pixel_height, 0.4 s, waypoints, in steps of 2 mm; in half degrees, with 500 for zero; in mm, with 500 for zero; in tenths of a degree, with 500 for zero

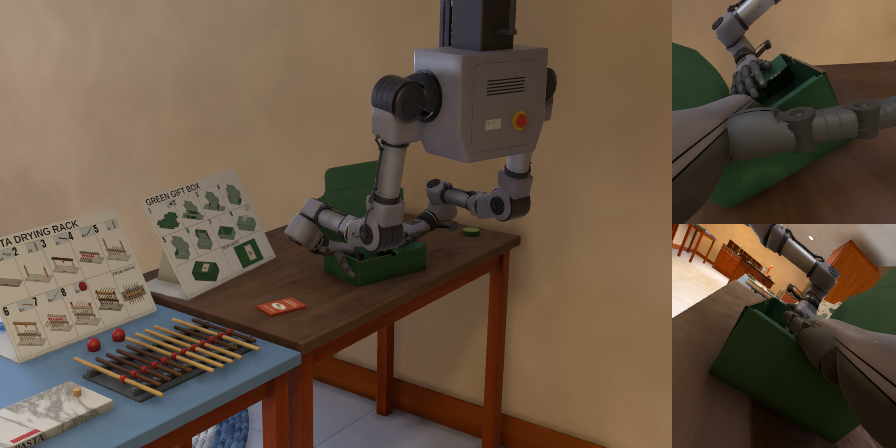R 194 890 2642, -34 90 -27, -74 -44 -51, 17, tips 54 104 75, 29 134 107, 5 139 115, -19 131 110, -43 117 91. L 36 905 2529, 23 97 11, -77 25 -58, 89, tips 115 2 63, 25 -98 127, 5 -107 126, -16 -107 122, -39 -101 104. Base. Camera 1707, 0 28 96, 100 0 0

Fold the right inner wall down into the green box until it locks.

R400264402500500500483t496501501i498481512m500477511r502479511l503485511 L348281395495499502485t500499500i499503501m500506502r500501500l500500500 B500500500
